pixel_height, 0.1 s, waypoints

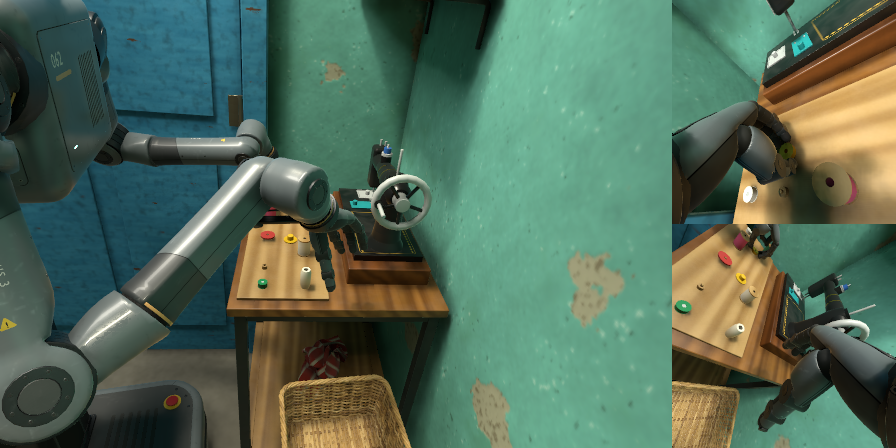R 46 414 567, 34 94 -8, 26 -1 97, 96, tips 17 -13 122, 29 106 123, 6 107 125, -18 107 121. L -88 523 1005, 0 100 0, -91 -1 -43, 27, tips 17 -26 123, 26 -70 124, 6 -70 124, -13 -40 66. Base. Camera 548, 5 50 86, 100 -10 0

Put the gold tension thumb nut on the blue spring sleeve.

R338263135500501500500t500500500i500500500m500500500r500500500 L288201025500500500504t500504501i500498501m500499500r500500501 B500500500
